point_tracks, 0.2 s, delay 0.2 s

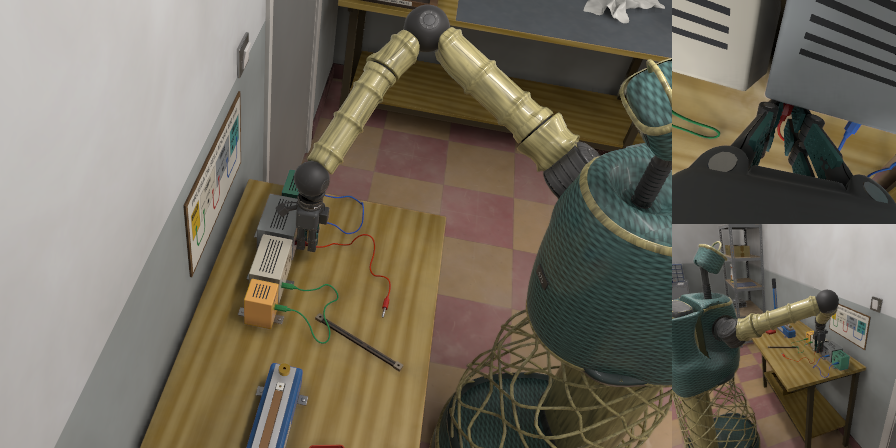R -76 48 1971, -7 69 72, 18 -70 69, 13. Camera 1518, 8 -69 -72
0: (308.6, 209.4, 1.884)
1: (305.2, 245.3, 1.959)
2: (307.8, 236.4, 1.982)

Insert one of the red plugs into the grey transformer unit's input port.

0: (309.2, 209.0, 1.884)
1: (304.8, 247.6, 1.953)
2: (308.9, 233.6, 1.989)
